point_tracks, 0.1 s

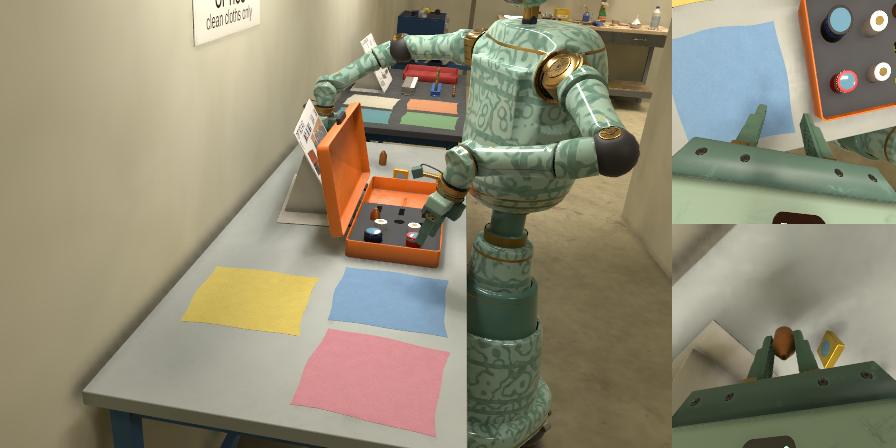R -47 -267 2230, -6 91 40, 49 -32 81, 27. L 210 25 1465, -33 77 55, 56 -31 77, 48. Base. Camera 726, 5 -91 -40
0: (323.6, 113.8, 2.181)
1: (318.4, 148.8, 2.210)
2: (325.1, 145.8, 2.249)
10: (447.7, 192.9, 1.398)
11: (432.2, 229.3, 1.491)
12: (418.8, 238.8, 1.439)
base: (0.000, 0.000, 0.000)

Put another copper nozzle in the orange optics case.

0: (324.4, 107.6, 2.174)
1: (321.2, 142.0, 2.214)
2: (324.1, 140.7, 2.230)
10: (447.8, 192.9, 1.398)
11: (432.2, 229.3, 1.491)
12: (418.9, 238.8, 1.438)
